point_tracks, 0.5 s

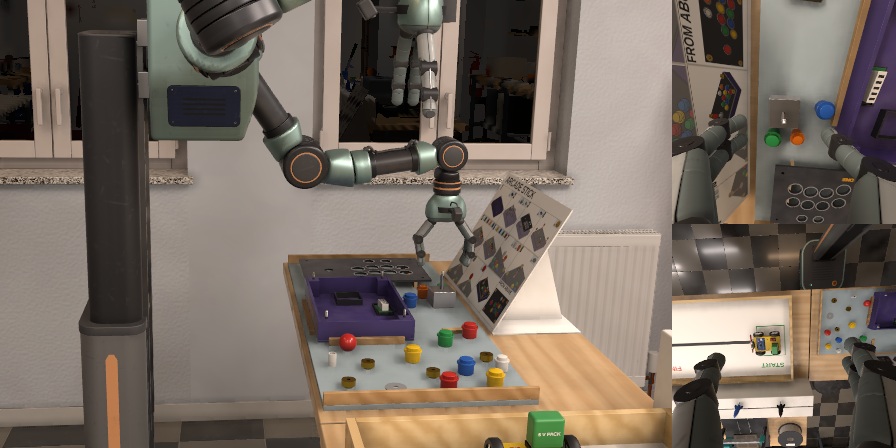R 107 -164 1195, -3 97 23, -13 -23 96, 126, tips 0 -75 146, 12 74 147, -12 74 147. L 237 77 1993, -2 97 23, -99 2 -17, 82, tips 0 50 146, 12 -48 147, -12 -49 146. Base. Camera 649, 2 -97 -23
0: (420.0, 5.8, 1.167)
1: (428.2, 104.8, 1.124)
2: (404.5, 93.6, 1.265)
3: (0.000, -0.075, 0.146)
4: (0.012, 0.074, 0.147)
5: (-0.012, 0.074, 0.147)
10: (445.0, 204.7, 1.965)
11: (420.1, 258.3, 1.984)
12: (464.4, 257.2, 2.001)
13: (0.000, 0.050, 0.146)
14: (0.012, -0.048, 0.147)
15: (-0.012, -0.049, 0.146)
base: (0.000, 0.000, 0.000)

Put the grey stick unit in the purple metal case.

10: (443.4, 231.3, 1.978)
11: (427.3, 284.0, 2.000)
12: (453.7, 283.2, 2.012)
13: (0.000, 0.031, 0.145)
14: (0.012, -0.030, 0.147)
15: (-0.012, -0.030, 0.146)
